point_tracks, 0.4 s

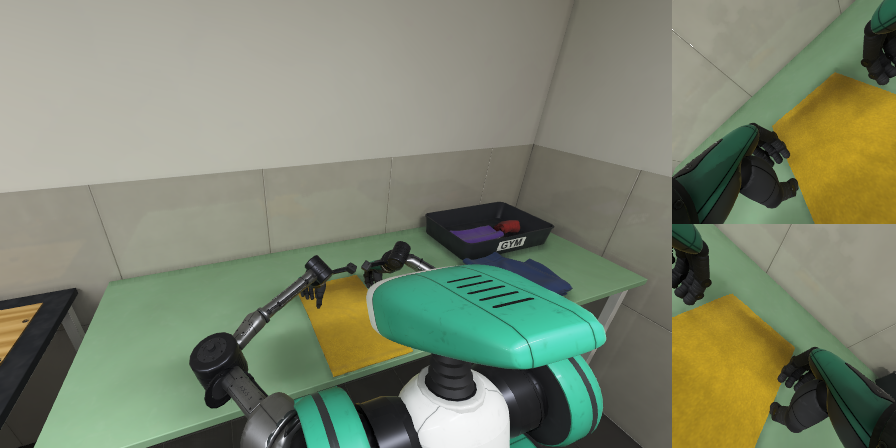R 131 225 1100, -1 89 45, -41 -41 81, 30, tips 15 24 124, 21 69 125, 4 69 125, -13 70 122, -28 72 109. L -63 251 1037, -1 89 45, 28 44 -86, 31, tips 15 -24 124, 21 -70 125, 4 -70 126, -12 -70 121, -27 -72 109. Base. Camera 774, 1 -89 -45
0: (374.4, 258.2, 1.046)
1: (375.9, 291.2, 1.079)
2: (368.7, 283.0, 1.120)
3: (0.015, 0.024, 0.124)
4: (0.021, 0.069, 0.125)
5: (0.004, 0.069, 0.125)
6: (-0.013, 0.070, 0.122)
7: (-0.028, 0.072, 0.109)
10: (315.4, 269.0, 0.983)
11: (317.7, 304.0, 1.016)
12: (314.3, 294.1, 1.059)
13: (0.015, -0.024, 0.124)
14: (0.021, -0.070, 0.125)
15: (0.004, -0.070, 0.126)
16: (-0.012, -0.070, 0.121)
17: (-0.027, -0.072, 0.109)
base: (0.000, 0.000, 0.000)

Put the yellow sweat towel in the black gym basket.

0: (367.2, 261.8, 1.108)
1: (368.4, 292.7, 1.143)
2: (361.8, 284.6, 1.184)
4: (0.022, 0.070, 0.125)
10: (311.4, 272.5, 1.044)
11: (313.6, 305.1, 1.078)
12: (310.6, 295.6, 1.121)
15: (0.004, -0.070, 0.125)
17: (-0.028, -0.071, 0.109)
